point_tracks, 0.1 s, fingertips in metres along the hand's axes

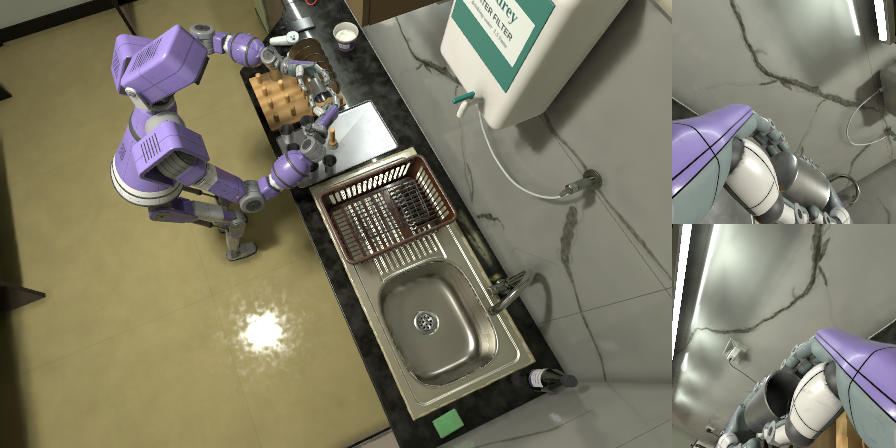R -56 -467 1462, -38 -86 33, 92 -36 12, 46, tips 14 15 124, 24 76 125, 6 76 126, -10 43 56. L -75 -508 1478, 39 86 -33, -92 37 -11, 64, tips 14 -7 125, 23 -86 125, 7 -86 125, -10 -40 66. Base. Camera 2293, -2 -35 -94
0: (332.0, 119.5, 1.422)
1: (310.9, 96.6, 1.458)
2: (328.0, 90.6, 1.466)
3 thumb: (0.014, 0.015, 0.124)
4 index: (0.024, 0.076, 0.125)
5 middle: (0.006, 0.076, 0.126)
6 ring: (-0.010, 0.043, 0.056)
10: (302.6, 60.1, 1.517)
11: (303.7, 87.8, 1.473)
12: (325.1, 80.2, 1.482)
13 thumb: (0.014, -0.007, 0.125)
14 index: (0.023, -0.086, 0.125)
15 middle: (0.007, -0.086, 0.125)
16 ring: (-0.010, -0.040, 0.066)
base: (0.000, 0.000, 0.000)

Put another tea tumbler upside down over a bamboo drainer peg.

0: (332.0, 119.5, 1.422)
1: (312.7, 96.0, 1.459)
2: (326.1, 91.3, 1.465)
3 thumb: (0.015, 0.030, 0.122)
4 index: (0.023, 0.069, 0.124)
5 middle: (0.006, 0.068, 0.124)
10: (302.6, 60.1, 1.517)
11: (303.7, 87.9, 1.473)
12: (325.1, 80.2, 1.482)
13 thumb: (0.015, -0.006, 0.125)
16 ring: (-0.010, -0.040, 0.065)
